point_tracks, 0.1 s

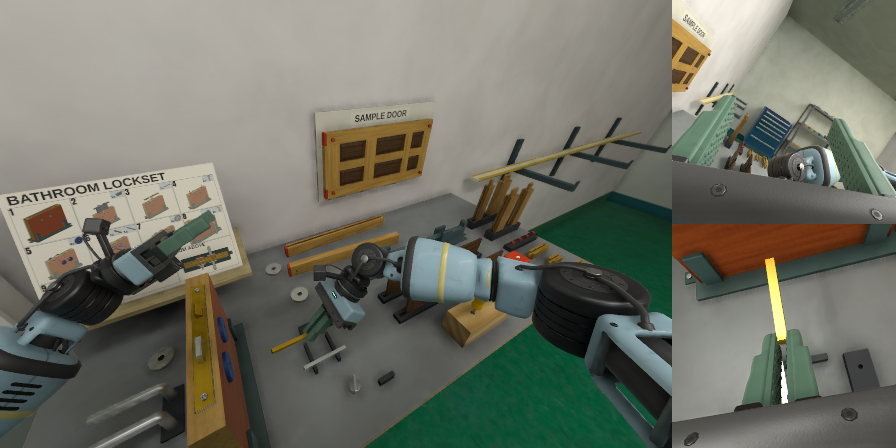R -55 236 523, -63 77 14, -46 -51 73, 7. L -233 -4 424, 79 -58 21, 37 17 -91, 78. Base. Head 2 35. Camera 1429, 0 -82 -57
0: (344.6, 291.4, 0.507)
1: (312.3, 336.7, 0.514)
2: (307.6, 326.5, 0.533)
10: (137.6, 262.4, 0.399)
11: (198.8, 225.7, 0.379)
12: (206.2, 216.6, 0.469)
base: (0.000, 0.000, 0.000)
head: (0.034, 0.603)

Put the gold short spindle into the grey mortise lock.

0: (330.7, 291.0, 0.460)
1: (294.5, 339.8, 0.468)
2: (291.0, 331.2, 0.482)
10: (137.8, 262.4, 0.399)
11: (199.0, 225.8, 0.380)
12: (206.3, 216.7, 0.469)
head: (0.034, 0.602)
